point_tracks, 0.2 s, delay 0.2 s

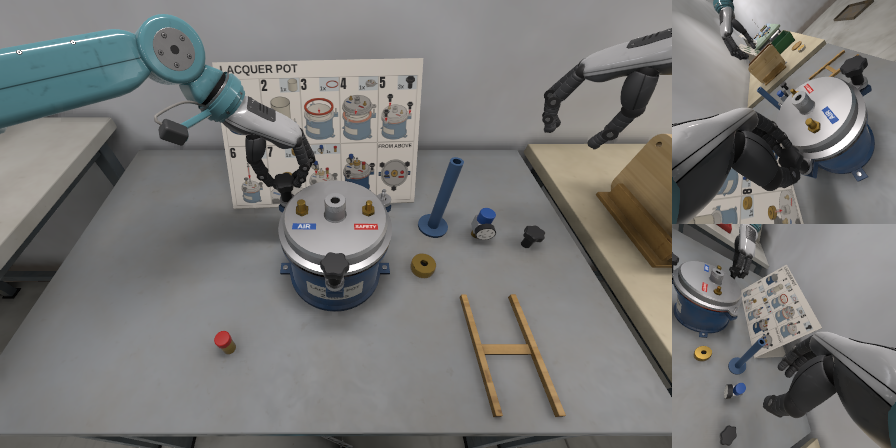R 339 -133 434, 0 64 77, -71 -54 45, 42, tips 15 18 125, 21 75 125, 4 75 125. L -86 -74 502, 0 64 77, -99 13 -10, 28, tips 12 -25 124, 22 -68 125, 4 -68 125. Base. Head 0 50. Camera 1281, 0 -64 -77
0: (637.7, 35.3, 0.342)
1: (597.8, 138.3, 0.420)
2: (551.1, 120.7, 0.449)
3: (0.015, 0.018, 0.125)
4: (0.021, 0.075, 0.125)
5: (0.004, 0.075, 0.125)
10: (270.2, 110.6, 0.410)
11: (267.6, 179.8, 0.499)
12: (296.9, 176.5, 0.504)
13: (0.012, -0.025, 0.124)
14: (0.022, -0.068, 0.125)
15: (0.004, -0.068, 0.125)
base: (0.000, 0.000, 0.000)
head: (-0.002, 0.872)

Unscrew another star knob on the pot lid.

0: (637.9, 35.3, 0.342)
1: (598.1, 138.3, 0.420)
2: (551.1, 120.6, 0.448)
10: (271.2, 109.8, 0.410)
11: (274.6, 181.2, 0.496)
12: (291.0, 174.0, 0.507)
13: (0.021, -0.062, 0.109)
14: (0.020, -0.046, 0.117)
15: (0.004, -0.056, 0.120)
head: (-0.002, 0.874)
